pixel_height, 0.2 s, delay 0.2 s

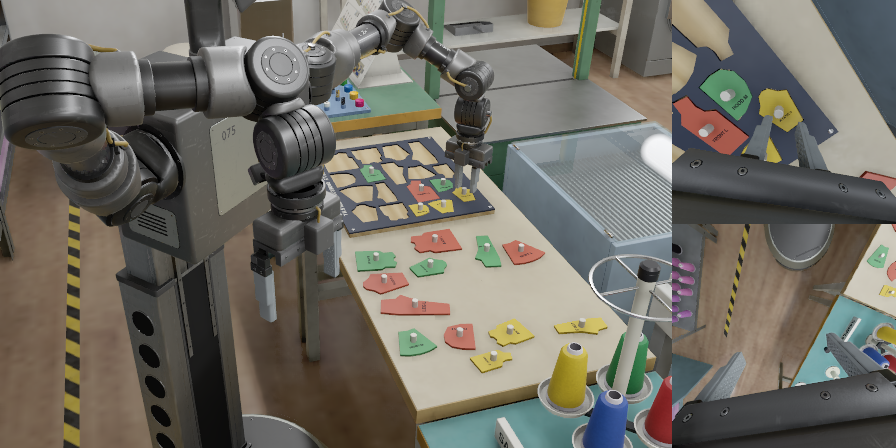R -54 598 791, 0 100 0, 65 0 76, 110. L 320 983 1725, 0 100 0, 78 0 -63, 32. Base. Camera 1033, -1 54 84, 100 1 0

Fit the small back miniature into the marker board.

R300287435 L472200059500500500500
